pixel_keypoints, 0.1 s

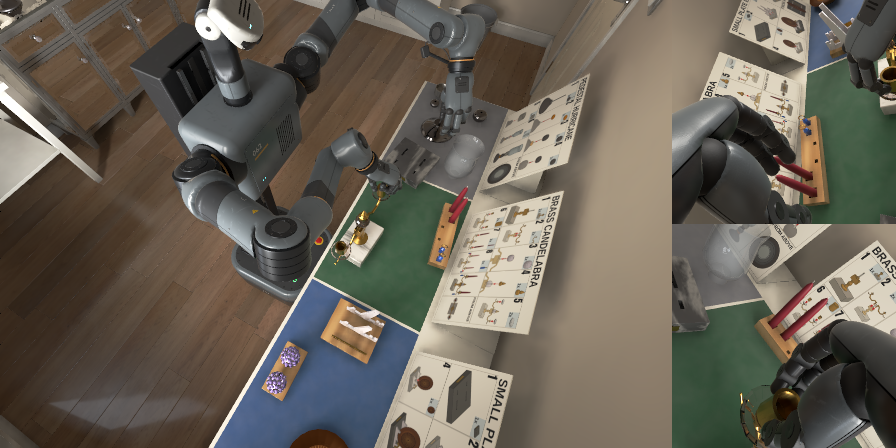R 139 -108 961, -1 47 88, 100 3 0, 21, tips 16 27 124, 25 65 124, 6 65 125, -13 41 58. L 306 -284 898, 5 43 90, -4 -90 43, 39, tips 17 -19 124, 26 -74 125, 6 -75 125, -13 -40 66. Base. Camera 996, 0 -45 -89

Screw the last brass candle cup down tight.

R551406500541443502549447496t501510497i499495498m500494498r500500500 L620297500605336502609363498t500500500i500500500m500500500r500500500
